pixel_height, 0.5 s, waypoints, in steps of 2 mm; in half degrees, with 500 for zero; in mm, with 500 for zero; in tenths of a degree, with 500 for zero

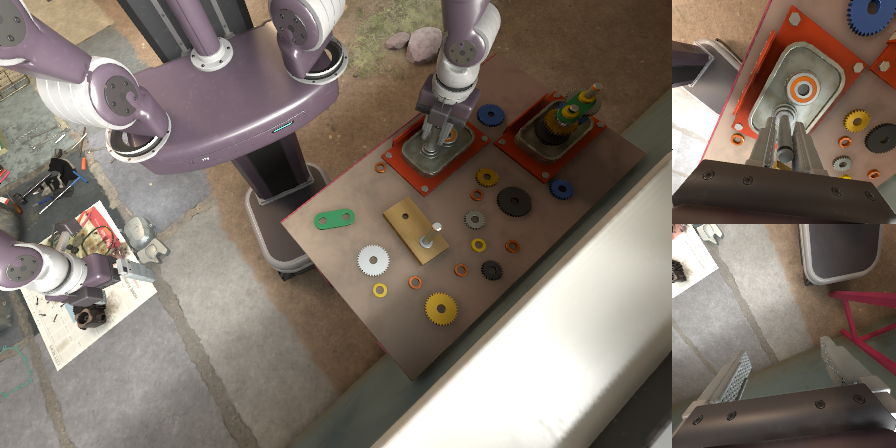R -485 591 88, 0 100 0, 91 0 42, 94. L 165 551 392, 0 100 -1, 87 -1 -49, 24. Base. Camera 1453, -8 94 34, 100 8 0

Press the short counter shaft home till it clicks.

R123285431500500500500 L432138443500500500496 B500500500
